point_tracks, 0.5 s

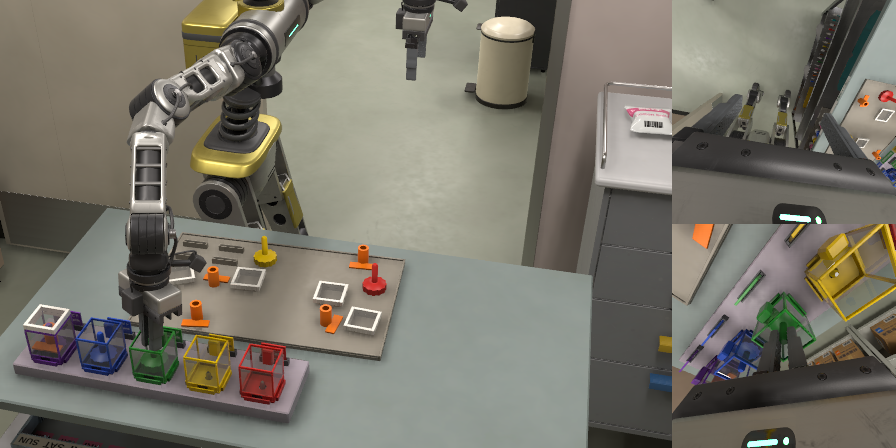R -310 196 1554, -7 87 49, 72 39 -58, 11. L 171 -344 1973, 0 83 56, -24 54 -81, 110. Base. Camera 1123, 0 -83 -56
0: (148.5, 280.1, 1.494)
1: (145.1, 335.6, 1.562)
2: (156.2, 344.1, 1.545)
10: (417.8, 7.7, 1.906)
11: (409.9, 74.4, 1.920)
12: (420.2, 49.8, 2.025)
base: (0.000, 0.000, 0.000)

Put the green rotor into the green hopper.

0: (150.0, 282.7, 1.491)
1: (149.2, 335.5, 1.565)
2: (152.8, 345.7, 1.544)
10: (417.7, 7.9, 1.905)
11: (409.8, 74.5, 1.920)
12: (420.2, 49.9, 2.024)
